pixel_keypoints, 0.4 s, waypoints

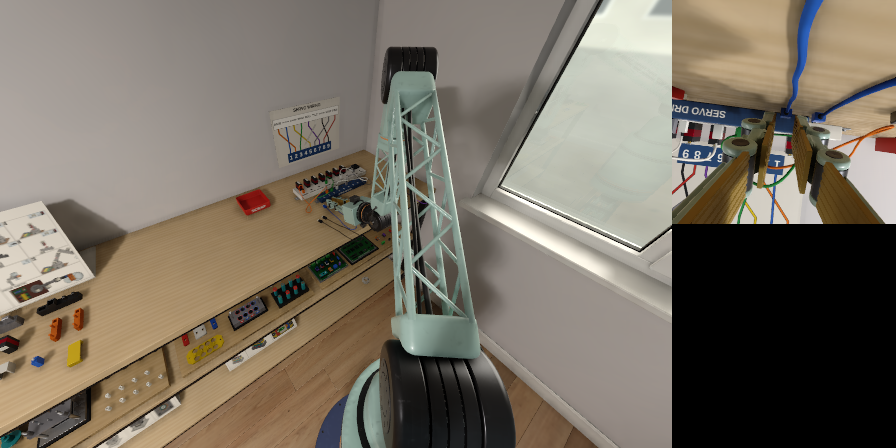R -16 -109 1184, -56 -26 79, -80 40 -44, 20. Base. Camera 751, 0 -73 -68

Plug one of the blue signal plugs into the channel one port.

R510474501498465497495467505 B500500500
